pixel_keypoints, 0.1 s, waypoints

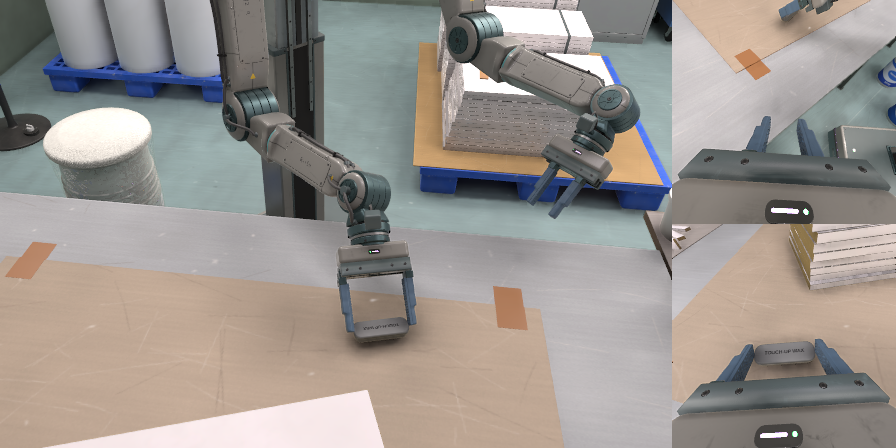R 70 152 927, 12 97 -22, -99 9 -13, 87. L 382 -35 1087, -56 82 13, -62 -52 59, 37. Camera 754, 1 -76 -65

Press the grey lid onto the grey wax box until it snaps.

R532523493573629493511641494 L745387501693457501719480500
